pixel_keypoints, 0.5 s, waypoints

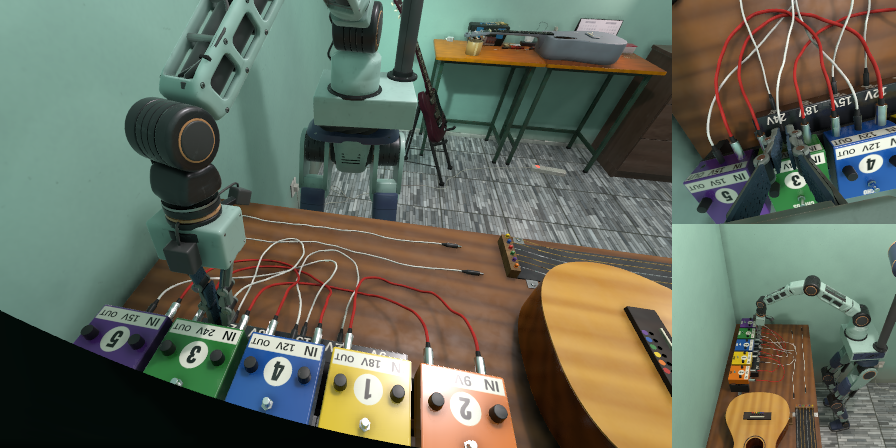R -180 135 487, -4 82 58, 98 13 -12, 9. Base. Camera 545, 1 -73 -69

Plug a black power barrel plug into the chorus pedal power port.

R362557463373645467384647469 B500500500
